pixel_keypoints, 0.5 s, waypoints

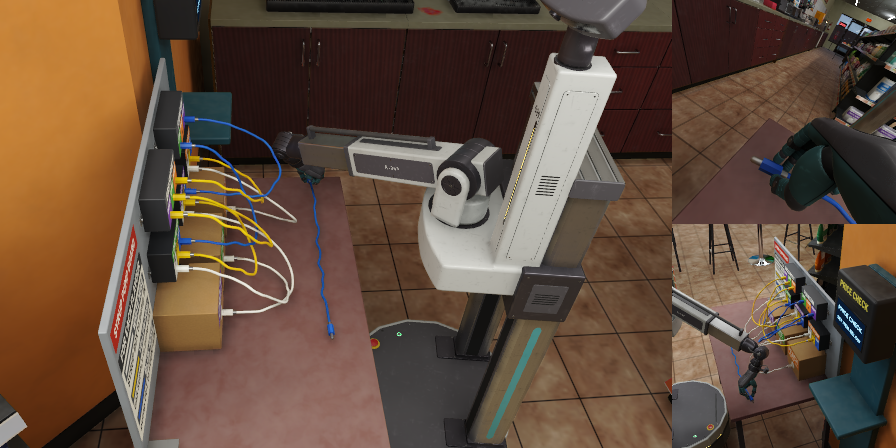R -91 -155 2116, -17 55 82, 97 -4 23, 10, tips 16 33 121, 24 60 122, 7 58 123, -8 28 67, -17 31 57. Base. Camera 2095, 6 -74 -66

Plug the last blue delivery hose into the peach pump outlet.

R486354500469391489474391491t502517493i498491497m499491496r500500496l500500499 B500500500
